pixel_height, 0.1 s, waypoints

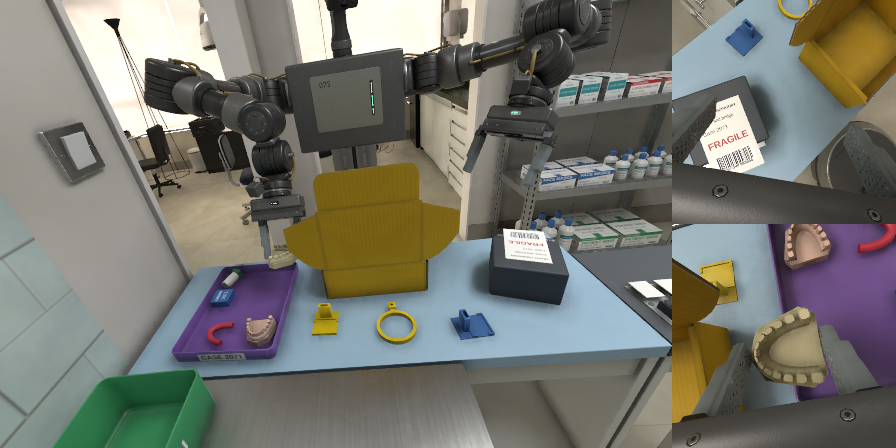R -168 357 542, -1 87 -50, -100 0 4, 60. L 279 239 551, -45 84 -30, -55 0 83, 110. Base. Camera 464, -7 49 87, 99 14 0

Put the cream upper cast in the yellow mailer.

R315241119499500500496 L496172225500500501500 B500500500
